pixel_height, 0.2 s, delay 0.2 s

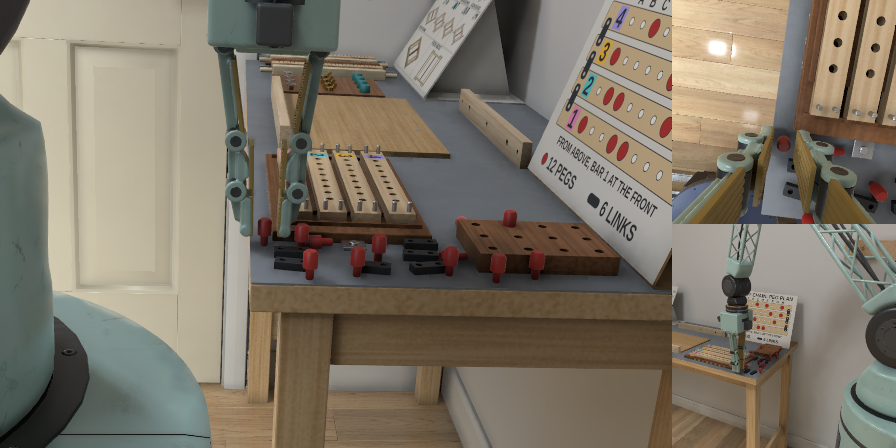R -51 289 898, 1 100 0, 100 -1 9, 24. Camera 327, 2 32 95, 100 -6 0

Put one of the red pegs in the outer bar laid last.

R265208038500500501478
